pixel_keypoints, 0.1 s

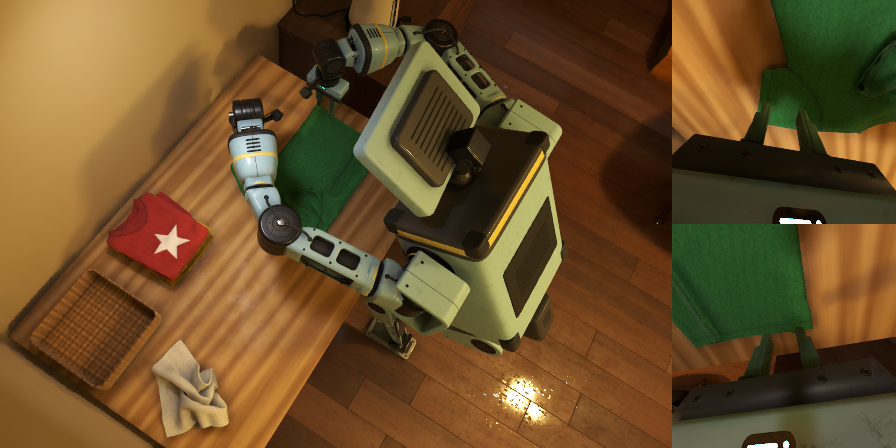R -28 -351 1588, -5 39 92, -84 -51 17, 33. L -229 -184 1500, -8 41 91, 43 84 -34, 36. Base. Camera 1412, 10 -37 -92

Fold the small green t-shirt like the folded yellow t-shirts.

R485279506492324506477312506 L408361506416410505408386505 B500500500
